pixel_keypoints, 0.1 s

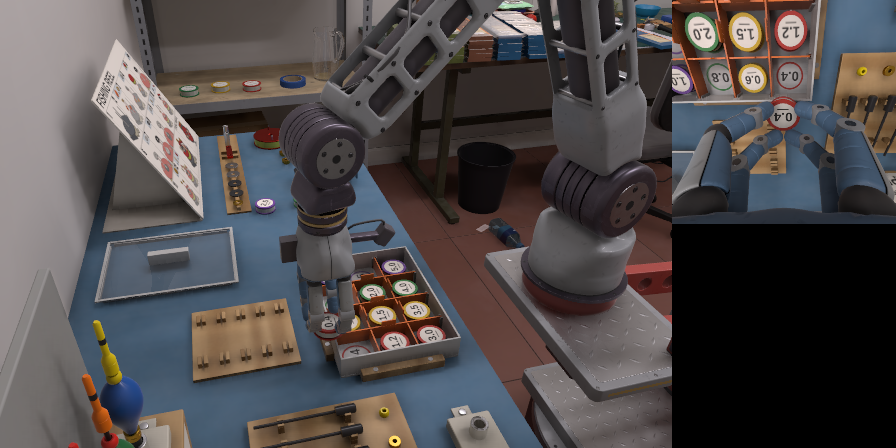R -16 124 731, 0 84 54, 24 53 -82, 22, tips 19 -18 147, 18 20 146, -18 7 145, -18 -9 145. Camera 583, 0 -84 -54

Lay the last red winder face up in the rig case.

R515536506512633497517653514t500503499i500495499m500498499r500503499
